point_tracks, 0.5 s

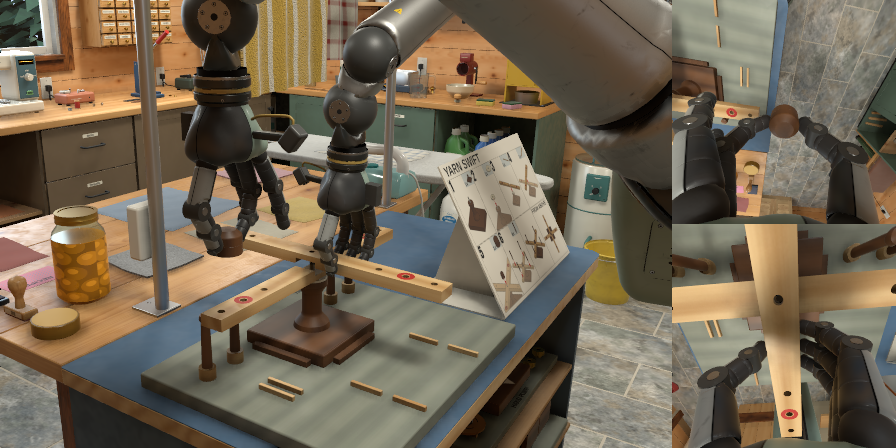R 8 55 1053, -5 94 35, 55 -26 79, 30, tips 0 -25 144, 23 23 146, 0 23 146, -23 23 146. L -121 10 773, -2 95 31, -48 27 -84, 27, tips 0 24 145, 23 -79 145, 0 -21 146, -23 -79 145. Base. Camera 548, 2 -95 -31
0: (344.6, 183.7, 1.011)
1: (330.9, 264.0, 1.033)
2: (348.8, 253.9, 1.073)
3: (0.000, -0.025, 0.144)
4: (0.023, 0.023, 0.146)
5: (0.000, 0.023, 0.146)
6: (-0.023, 0.023, 0.146)
10: (222.9, 125.8, 0.735)
11: (213.4, 238.5, 0.753)
12: (239.2, 226.6, 0.793)
13: (0.000, 0.024, 0.145)
14: (0.023, -0.079, 0.145)
15: (0.000, -0.021, 0.146)
16: (-0.023, -0.079, 0.145)
base: (0.000, 0.000, 0.000)

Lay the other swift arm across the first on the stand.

0: (345.2, 187.8, 1.012)
1: (334.0, 266.3, 1.040)
2: (346.6, 259.2, 1.068)
3: (0.000, -0.003, 0.136)
4: (0.023, 0.010, 0.142)
5: (0.000, 0.011, 0.143)
6: (-0.023, 0.010, 0.142)
10: (222.9, 125.8, 0.735)
11: (217.6, 236.5, 0.759)
12: (235.5, 228.3, 0.786)
13: (0.000, 0.008, 0.139)
15: (0.000, 0.002, 0.137)
